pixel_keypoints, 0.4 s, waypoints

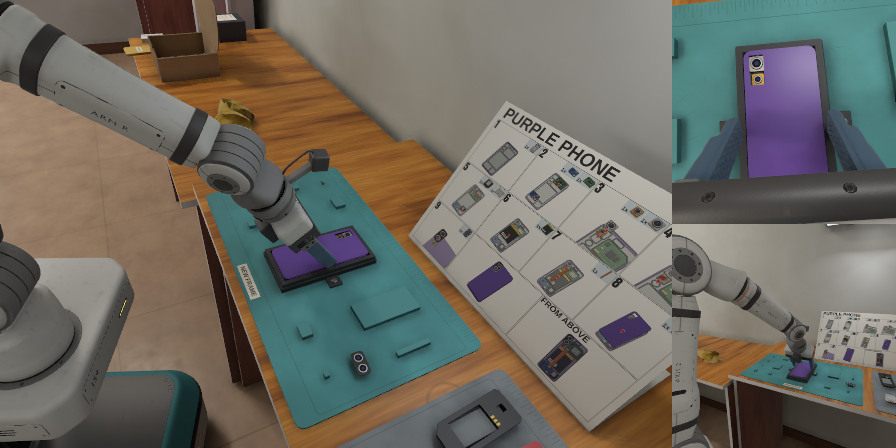R -30 32 680, 44 50 75, 43 61 -66, 72. Base. Camera 513, 6 -75 -66

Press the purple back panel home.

R446467505474501502495551508
